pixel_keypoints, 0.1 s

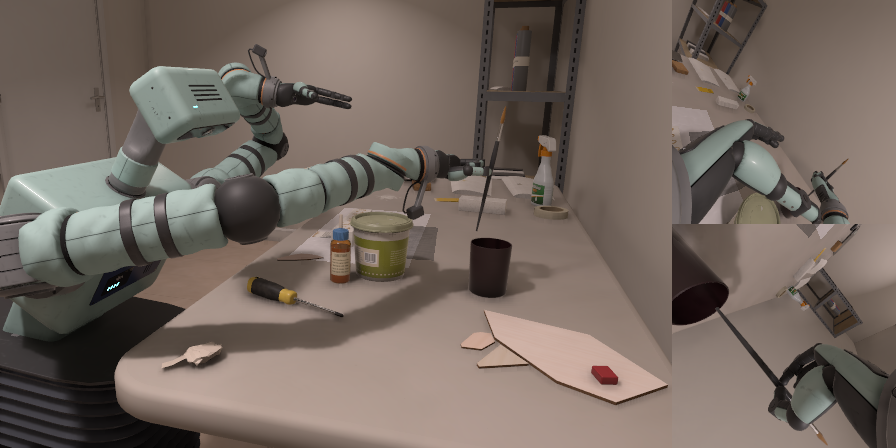R 280 -95 947, 96 6 -28, 29 -23 93, 0, tips 15 30 90, 16 46 91, 5 37 56. L -10 -250 1067, 72 31 -62, -67 6 -74, 81, tips 13 10 103, 18 -89 104, 3 -89 105. Camera 1113, 1 -97 -25

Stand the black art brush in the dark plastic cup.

R592421505660421505660418505t500503499i500497498m500500500 L454298500476308500510316500
